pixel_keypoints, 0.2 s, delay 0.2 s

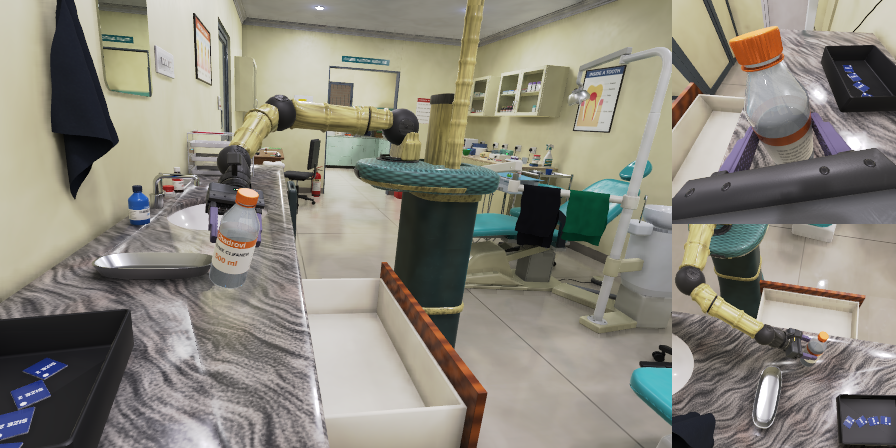R -192 26 711, 19 75 -63, -90 -13 -42, 71. Camera 1265, 6 -96 -27

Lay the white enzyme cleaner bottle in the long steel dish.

R385436505405514540366504525
